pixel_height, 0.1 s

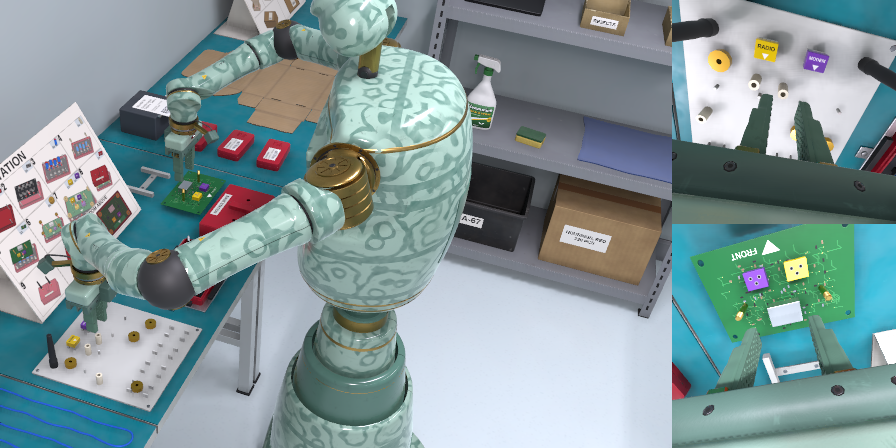R -266 1161 1671, -1 100 0, -30 0 -95, 48. L -359 1164 1138, 0 100 0, 30 0 95, 24. Base. Camera 1226, 6 61 79, 100 -10 0

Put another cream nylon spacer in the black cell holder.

R183169064 L096322055500500501500 B500500500
